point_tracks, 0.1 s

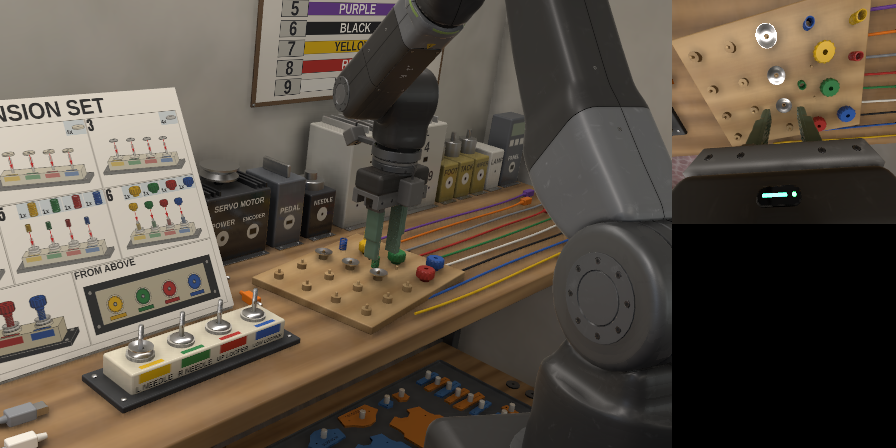R 68 34 1176, -11 93 34, 68 -18 71, 37. Base. Camera 492, 11 -93 -34
0: (393.2, 166.9, 1.135)
1: (368.9, 250.1, 1.156)
2: (394.0, 242.3, 1.197)
base: (0.000, 0.000, 0.000)

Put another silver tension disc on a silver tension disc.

0: (392.0, 174.3, 1.139)
1: (367.9, 257.1, 1.160)
2: (393.0, 248.9, 1.201)
